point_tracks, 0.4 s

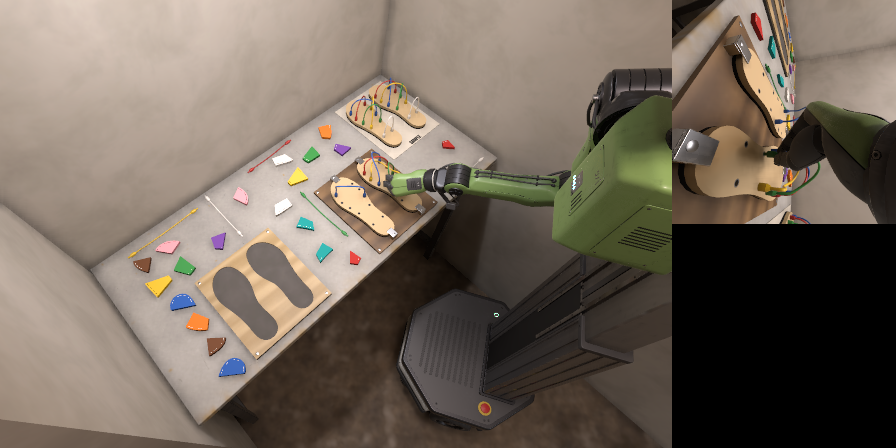R 166 -121 1272, -35 -22 91, -92 25 -29, 0, tips 16 37 125, 16 53 126, 6 44 68, -10 41 61. Base. Camera 1105, 1 -49 -87
0: (409.5, 188.7, 1.162)
1: (392.3, 182.4, 1.275)
2: (386.5, 183.9, 1.269)
3: (0.016, 0.037, 0.125)
4: (0.016, 0.053, 0.126)
5: (0.006, 0.044, 0.068)
6: (-0.010, 0.041, 0.061)
base: (0.000, 0.000, 0.000)

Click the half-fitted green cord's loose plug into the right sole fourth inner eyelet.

0: (408.1, 186.9, 1.161)
1: (392.4, 182.5, 1.276)
2: (386.5, 183.7, 1.270)
3: (0.016, 0.050, 0.122)
4: (0.018, 0.043, 0.123)
5: (0.006, 0.044, 0.066)
6: (-0.010, 0.042, 0.059)
